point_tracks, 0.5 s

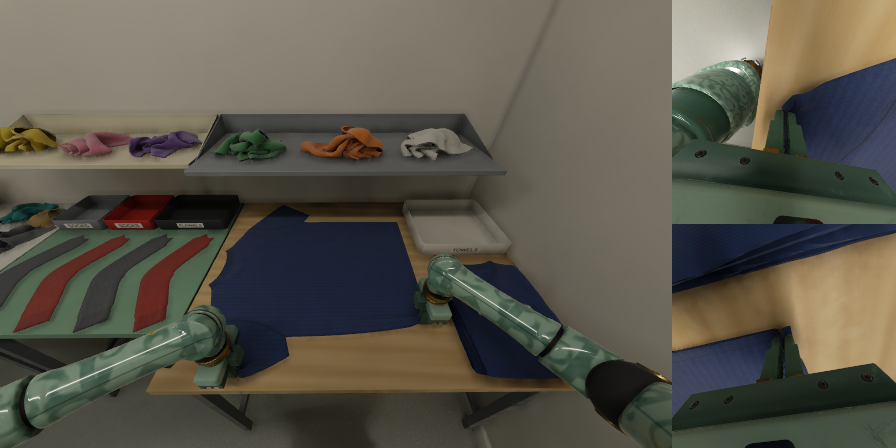R 254 272 649, 0 76 64, 0 64 -76, 5. L -252 358 547, 1 77 64, -1 -64 77, 4. Base. Head 0 40. Camera 640, 0 -77 -64
0: (434.4, 293.7, 0.572)
1: (421.4, 312.9, 0.658)
2: (423.9, 321.1, 0.639)
10: (214.6, 349.6, 0.470)
11: (233.6, 363.9, 0.556)
12: (230.2, 375.2, 0.538)
base: (0.000, 0.000, 0.000)
head: (-0.001, 0.699)

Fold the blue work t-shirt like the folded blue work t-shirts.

0: (437.8, 295.7, 0.554)
1: (424.4, 316.4, 0.638)
2: (426.6, 323.3, 0.623)
10: (209.4, 353.7, 0.451)
11: (229.6, 368.9, 0.535)
12: (226.5, 378.8, 0.520)
